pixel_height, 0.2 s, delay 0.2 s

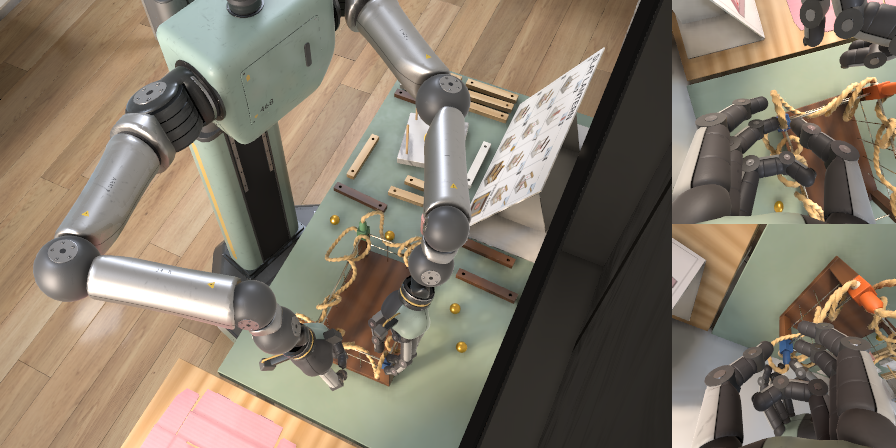R -73 1264 478, 36 93 11, -29 0 96, 24, tips 0 -22 145, 23 24 147, 0 20 147, -23 -21 97. L 19 1286 506, -33 89 -31, -68 0 73, 10, tips 0 16 144, 23 -27 147, 0 -11 144, -23 22 97. Base. Camera 1442, -5 85 52, 100 6 0

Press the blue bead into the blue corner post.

R336362178500500500501t500500500i500500499m500501500r500500501 L386351157500500500517t500506501i500478500m500491502r500500501 B500500500
